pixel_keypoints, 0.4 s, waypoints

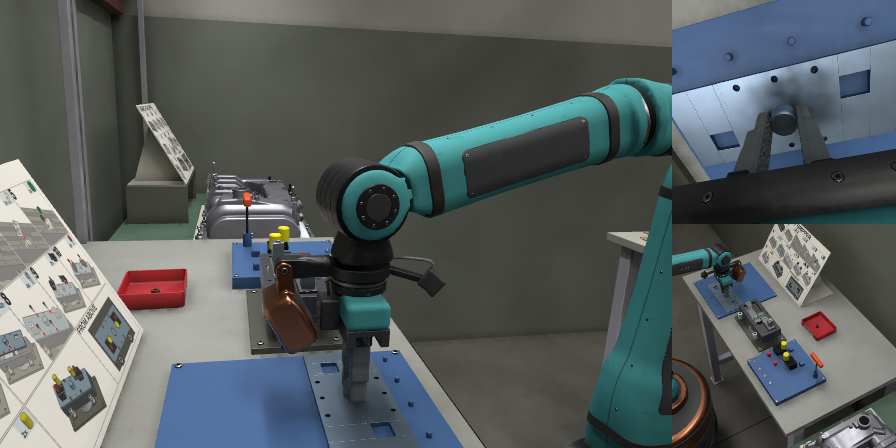R 22 190 632, -3 97 23, 19 23 -95, 25. Camera 1241, 3 -97 -23

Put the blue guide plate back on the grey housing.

R520562500514700481517712519
